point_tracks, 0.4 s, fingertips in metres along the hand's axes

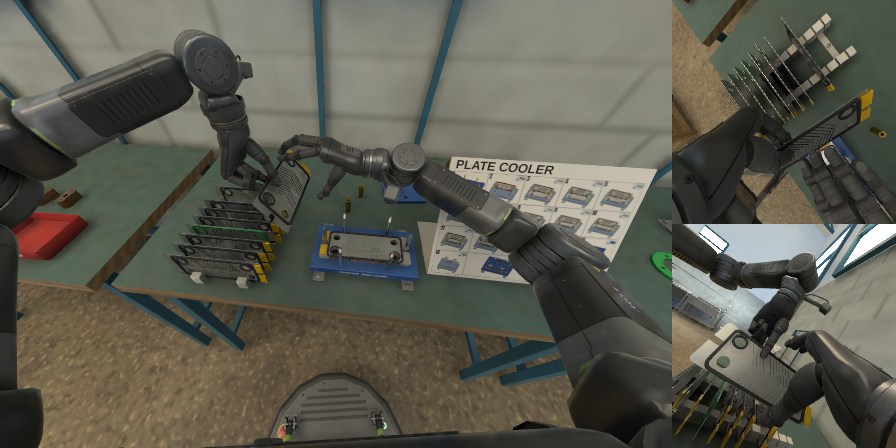R -75 -106 498, -79 35 50, -60 -61 -52, 96, tips 15 -18 120, 21 107 124, 4 111 122, -12 112 119, -28 109 99. L -135 -87 480, 64 57 52, 76 -36 -54, 0, tips 15 -39 124, 24 -53 126, 5 -52 125, -10 -43 56, -22 -42 51. Base. Head -3 46. Camera 539, 0 -67 -75
0: (345.3, 147.4, 0.439)
1: (317.8, 193.2, 0.528)
2: (282.5, 155.4, 0.468)
3 thumb: (0.015, -0.018, 0.120)
4 index: (0.021, 0.107, 0.124)
5 middle: (0.004, 0.111, 0.122)
6 ring: (-0.012, 0.112, 0.119)
7 little: (-0.028, 0.109, 0.099)
10: (221.8, 139.5, 0.418)
11: (275.0, 180.0, 0.475)
12: (269.3, 184.3, 0.486)
13 thumb: (0.015, -0.039, 0.124)
14 index: (0.024, -0.053, 0.126)
15 middle: (0.005, -0.052, 0.125)
16 ring: (-0.010, -0.043, 0.056)
17 little: (-0.022, -0.042, 0.051)
base: (0.000, 0.000, 0.000)
head: (-0.047, 0.804)

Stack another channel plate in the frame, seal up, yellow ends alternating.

0: (328.7, 159.4, 0.464)
1: (304.1, 202.1, 0.550)
2: (269.8, 165.6, 0.492)
3 thumb: (0.015, -0.017, 0.120)
4 index: (0.021, 0.111, 0.121)
6 ring: (-0.013, 0.111, 0.119)
10: (221.0, 139.5, 0.417)
11: (274.5, 179.9, 0.474)
12: (268.7, 184.3, 0.485)
13 thumb: (0.016, -0.060, 0.115)
14 index: (0.021, -0.042, 0.121)
15 middle: (0.005, -0.043, 0.120)
